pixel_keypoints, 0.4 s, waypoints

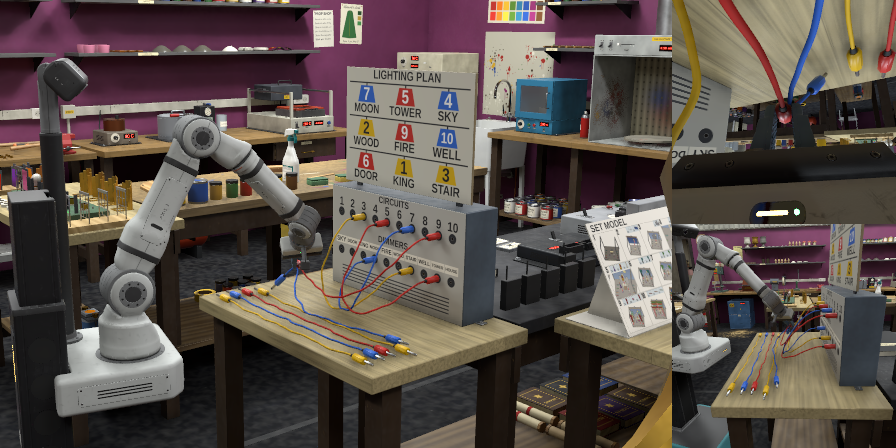R -105 110 2436, -10 52 85, -98 11 -18, 17. Base. Camera 1587, 0 -98 -22

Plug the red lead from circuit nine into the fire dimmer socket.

R465532504465562503457564504 B500500500
